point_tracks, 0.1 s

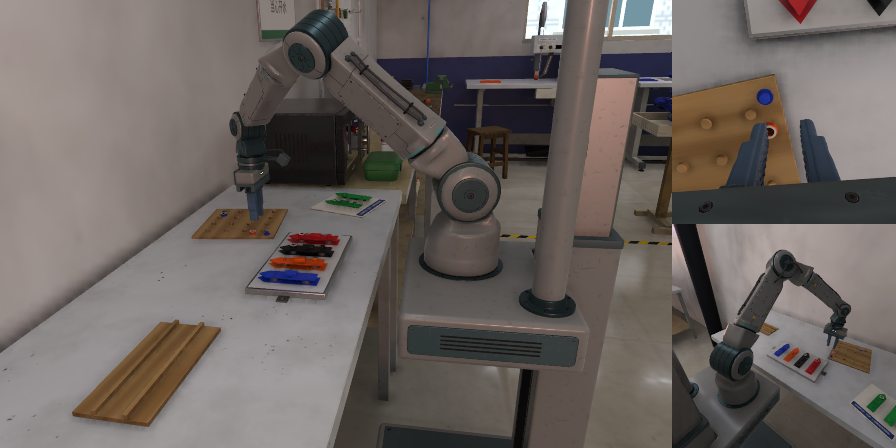R -203 -28 1278, 4 93 35, -21 35 -91, 26. Base. Camera 499, -3 -93 -36
0: (251.1, 166.4, 1.235)
1: (258.8, 209.2, 1.299)
2: (252.4, 215.3, 1.257)
base: (0.000, 0.000, 0.000)

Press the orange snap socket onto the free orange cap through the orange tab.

0: (245.9, 166.6, 1.256)
1: (253.5, 208.6, 1.320)
2: (247.0, 214.6, 1.278)
